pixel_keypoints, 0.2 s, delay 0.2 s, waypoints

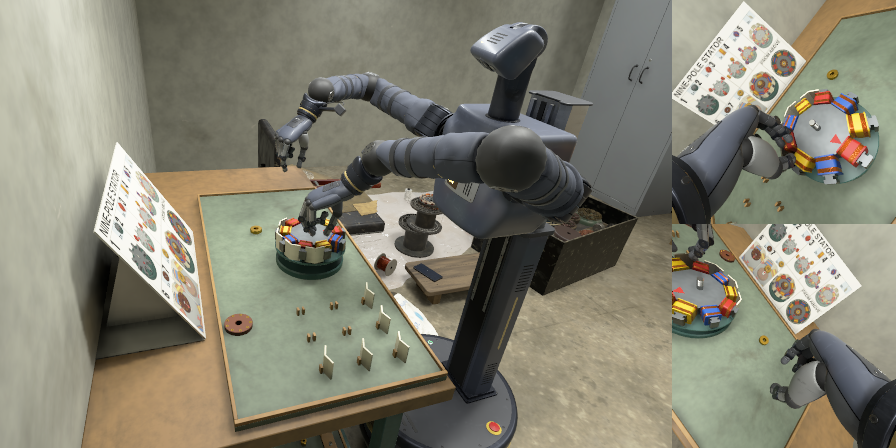R -123 -165 1211, -9 87 48, -73 27 -63, 20, tips 15 22 124, 15 72 126, 6 44 74, -10 40 66, -21 39 59. L -37 13 984, -12 87 48, 99 14 1, 16, tips 15 -32 124, 24 -62 125, 7 -62 125, -10 -41 64, -21 -39 59. Base. Camera 628, 9 -87 -48

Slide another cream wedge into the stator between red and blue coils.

R457349500460410498451414502t501500500i500500500m500500500r500500500l501500500 L536504446535575453523576444t500500500i500500500m500500500r500500502l500500500 B500500500
